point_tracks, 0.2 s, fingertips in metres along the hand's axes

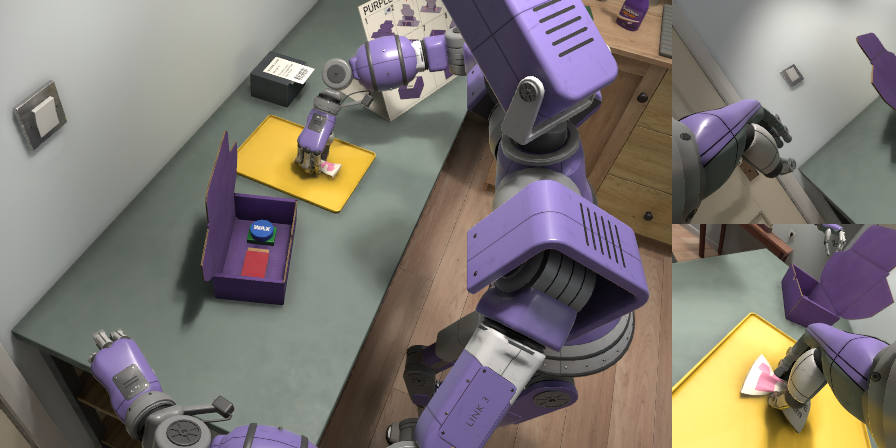R -46 -131 1412, -9 67 73, -44 63 -64, 25, tips 15 10 124, 21 49 125, 4 51 126, -13 49 122. L -323 200 886, -50 9 86, 44 88 16, 25, tips 15 -27 124, 24 -67 125, 6 -67 125, -10 -40 66. Base. Camera 994, 8 -66 -75
0: (318.9, 127.2, 1.324)
1: (319.8, 162.0, 1.426)
2: (311.0, 172.9, 1.397)
3 thumb: (0.015, 0.010, 0.124)
4 index: (0.021, 0.049, 0.125)
5 middle: (0.004, 0.051, 0.126)
6 ring: (-0.013, 0.049, 0.122)
10: (134.1, 366.8, 0.783)
11: (124.6, 370.3, 0.890)
12: (109.4, 344.8, 0.882)
13 thumb: (0.015, -0.027, 0.124)
14 index: (0.024, -0.067, 0.125)
15 middle: (0.006, -0.067, 0.125)
16 ring: (-0.010, -0.040, 0.066)
base: (0.000, 0.000, 0.000)

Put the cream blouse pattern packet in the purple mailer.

0: (319.2, 127.5, 1.325)
1: (318.2, 164.6, 1.421)
2: (313.0, 171.0, 1.404)
3 thumb: (0.016, 0.031, 0.122)
4 index: (0.020, 0.043, 0.123)
5 middle: (0.004, 0.047, 0.124)
6 ring: (-0.012, 0.047, 0.122)
10: (134.1, 366.6, 0.783)
11: (124.6, 370.1, 0.890)
12: (109.4, 344.6, 0.883)
13 thumb: (0.016, -0.026, 0.124)
14 index: (0.024, -0.066, 0.125)
16 ring: (-0.010, -0.041, 0.065)
